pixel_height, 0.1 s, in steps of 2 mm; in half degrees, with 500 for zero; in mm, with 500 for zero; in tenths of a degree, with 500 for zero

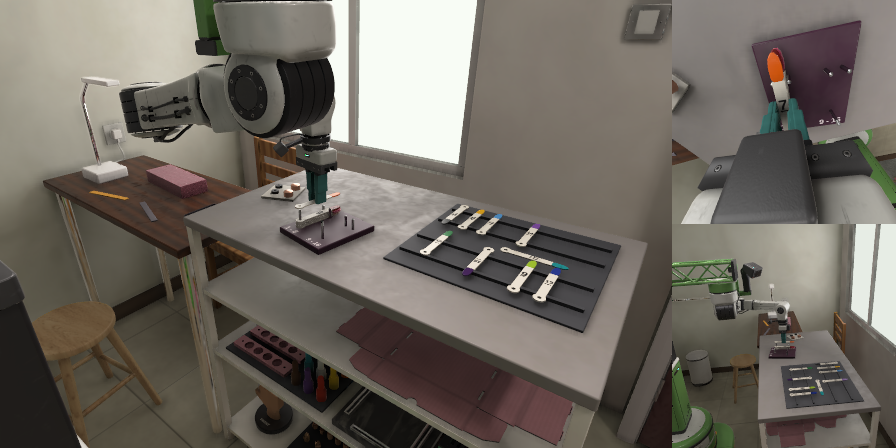R -50 394 961, 0 100 0, 66 0 -75, 15. Base. Camera 1321, -1 44 90, 100 1 0

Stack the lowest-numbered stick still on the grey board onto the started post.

R316197462500500500495 B500500500
